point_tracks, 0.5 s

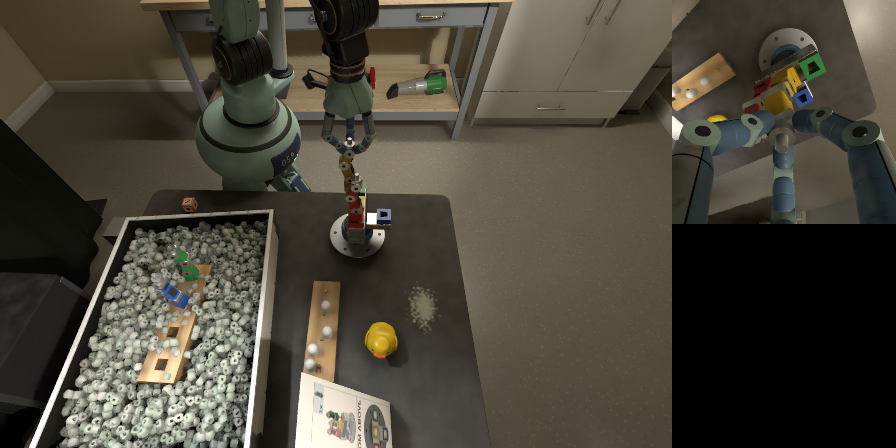R 29 -164 695, 6 62 78, 90 -38 23, 18, tips 0 -17 146, 15 8 146, -15 8 146. Base. Camera 802, -5 -59 -81
0: (347.3, 89.7, 0.602)
1: (340.7, 146.6, 0.691)
2: (357.2, 140.7, 0.700)
3: (0.000, -0.017, 0.146)
4: (0.015, 0.008, 0.146)
5: (-0.015, 0.008, 0.146)
base: (0.000, 0.000, 0.000)

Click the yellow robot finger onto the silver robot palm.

0: (354.0, 97.5, 0.614)
1: (350.1, 151.4, 0.705)
2: (359.8, 147.6, 0.711)
3: (-0.001, -0.007, 0.141)
4: (0.009, 0.002, 0.142)
5: (-0.003, -0.002, 0.138)
